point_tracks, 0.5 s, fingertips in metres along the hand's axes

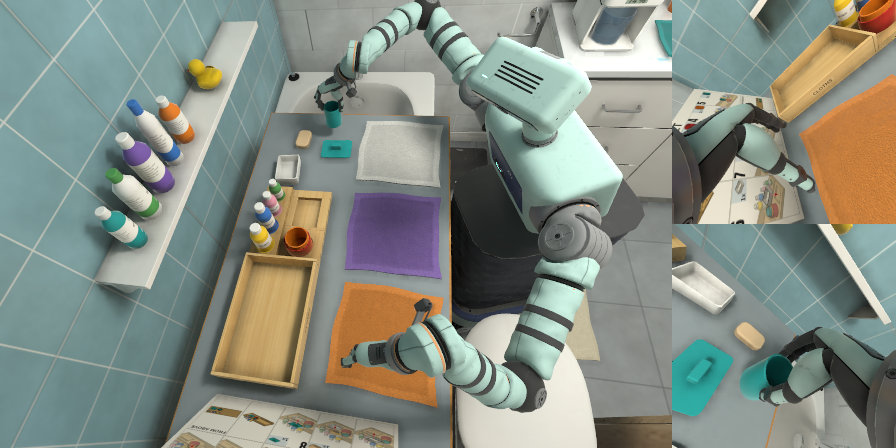R -17 -363 1108, 11 49 86, -95 -21 24, 46, tips 13 7 105, 18 65 105, 3 66 105. L 71 265 700, 11 49 86, 99 -8 -8, 78, tips 12 7 104, 17 -82 106, 3 -85 105. Base. Camera 1693, -11 -49 -86
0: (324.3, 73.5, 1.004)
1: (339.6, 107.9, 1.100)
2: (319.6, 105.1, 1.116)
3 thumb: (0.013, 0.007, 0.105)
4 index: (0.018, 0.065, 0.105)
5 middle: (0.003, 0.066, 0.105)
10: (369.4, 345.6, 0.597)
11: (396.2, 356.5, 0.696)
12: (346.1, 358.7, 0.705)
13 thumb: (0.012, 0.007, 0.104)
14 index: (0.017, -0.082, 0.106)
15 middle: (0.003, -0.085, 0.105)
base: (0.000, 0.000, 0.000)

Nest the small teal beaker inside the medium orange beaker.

0: (316.5, 87.2, 0.955)
1: (331.2, 120.9, 1.053)
2: (314.5, 119.7, 1.064)
3 thumb: (0.014, 0.021, 0.104)
4 index: (0.017, 0.055, 0.103)
5 middle: (0.003, 0.061, 0.104)
10: (369.2, 345.7, 0.597)
11: (396.0, 356.5, 0.697)
12: (346.0, 358.7, 0.705)
13 thumb: (0.012, 0.006, 0.105)
14 index: (0.018, -0.086, 0.105)
15 middle: (0.003, -0.086, 0.105)
